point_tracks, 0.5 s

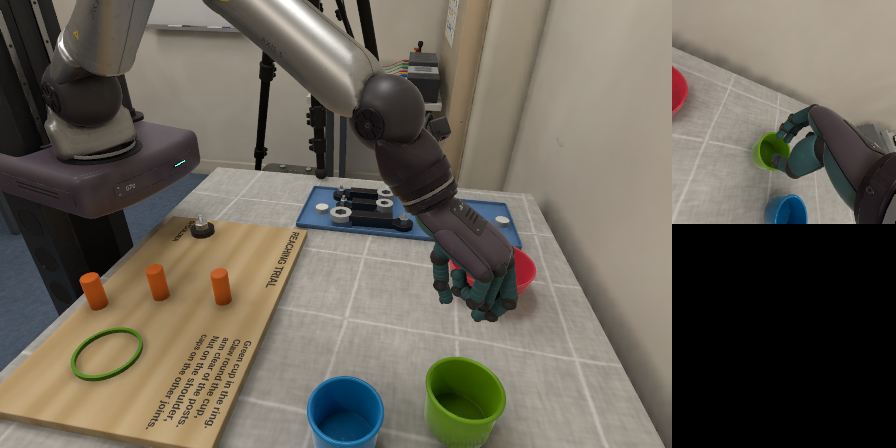R 152 91 482, -2 85 52, 86 28 -42, 24, tips 15 27 124, 24 65 125, 6 66 125, -10 40 66, -22 39 59. Base. Camera 498, 1 -85 -52
0: (484.9, 212.0, 0.419)
1: (444.8, 293.1, 0.491)
2: (481.7, 306.4, 0.473)
3: (0.015, 0.027, 0.124)
4: (0.024, 0.065, 0.125)
5: (0.006, 0.066, 0.125)
6: (-0.010, 0.040, 0.066)
7: (-0.022, 0.039, 0.059)
base: (0.000, 0.000, 0.000)

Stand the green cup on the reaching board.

0: (534.3, 306.9, 0.396)
1: (485.4, 376.6, 0.469)
2: (526.4, 395.4, 0.449)
4: (0.024, 0.067, 0.125)
6: (-0.010, 0.041, 0.066)
7: (-0.021, 0.039, 0.059)
